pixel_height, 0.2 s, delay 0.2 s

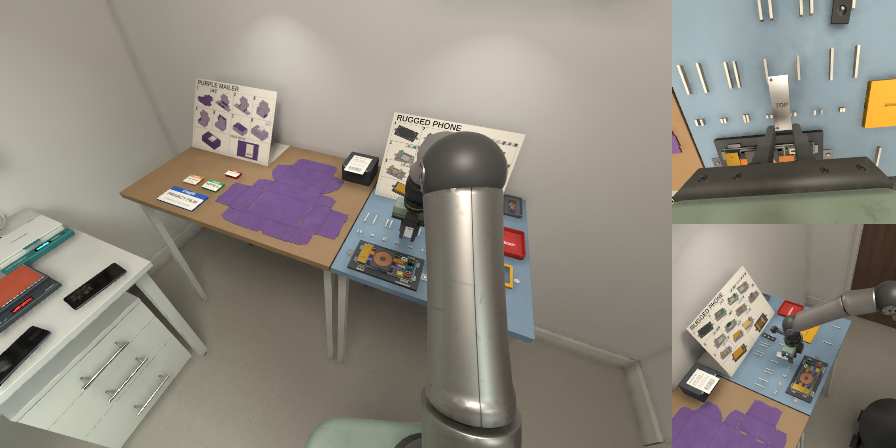R 217 631 587, -1 100 1, 91 1 -41, 24. Base. Camera 691, 0 70 71, 100 0 0

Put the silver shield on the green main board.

R400261052499501500491
